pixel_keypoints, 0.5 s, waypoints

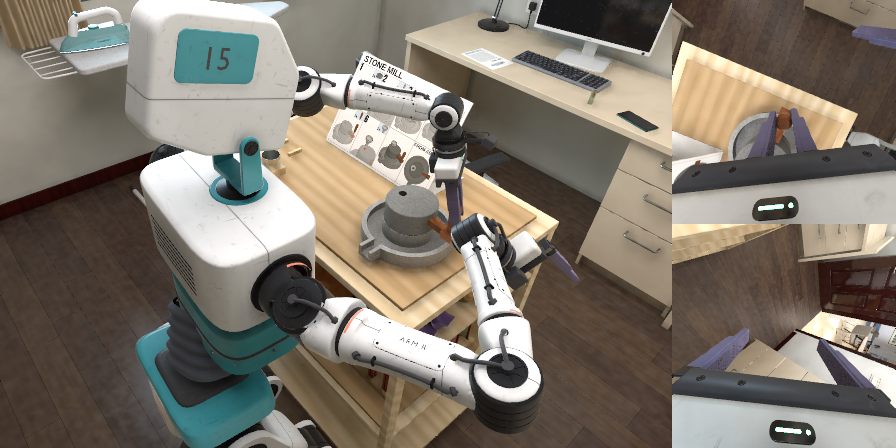R 409 140 1050, 67 47 57, 72 -60 -36, 128. L 276 -20 1201, 21 79 57, -32 61 -72, 26. Base. Camera 1780, 4 -76 -65

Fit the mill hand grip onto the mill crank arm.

R674566500 L613423504615505491621472515 B500500500
